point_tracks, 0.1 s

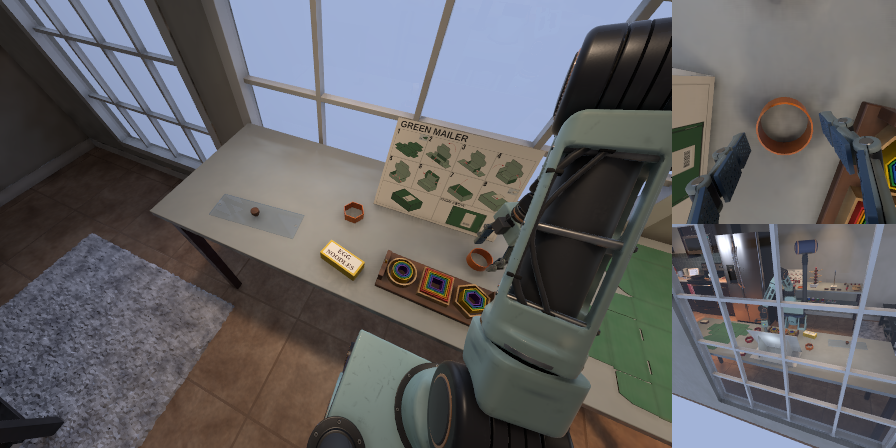R 451 87 734, -1 57 82, 6 82 -57, 82. Base. Camera 710, 0 -57 -82
0: (509.4, 229.9, 0.636)
1: (479.0, 237.4, 0.763)
2: (492.9, 267.7, 0.705)
base: (0.000, 0.000, 0.000)

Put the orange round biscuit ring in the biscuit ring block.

0: (507.2, 232.3, 0.644)
1: (477.5, 239.4, 0.772)
2: (491.2, 269.5, 0.713)
